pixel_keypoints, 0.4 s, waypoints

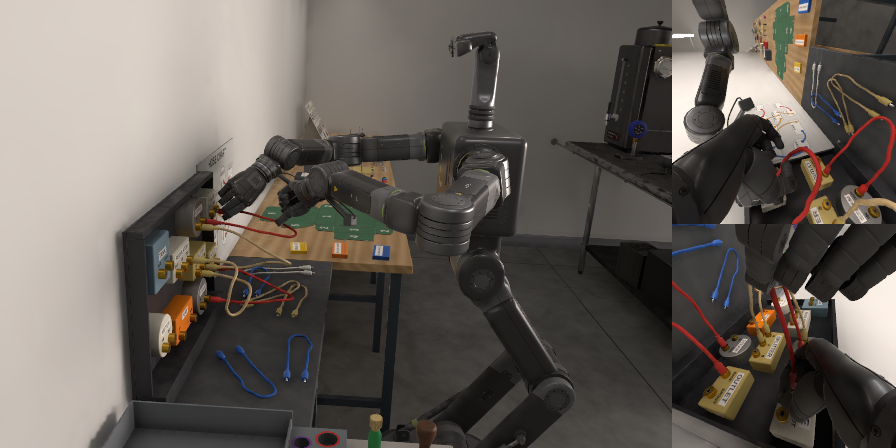R -274 -16 1460, -75 62 21, -3 29 -96, 0, tips 17 42 105, 19 50 108, 7 45 62, -10 43 56, -22 42 51. L -138 -7 1437, -78 55 30, -16 28 -94, 11, tips 17 -29 107, 18 -65 108, 7 -43 74, -10 -40 66, -21 -39 60. Base. Camera 1513, 4 -95 -29

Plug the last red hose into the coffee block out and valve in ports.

R422442500387487500385491500t504516490i504484488m500500500r500500500l501500501 L479457502439502499443496504t500500500i500500500m500500500r500500500l500500500
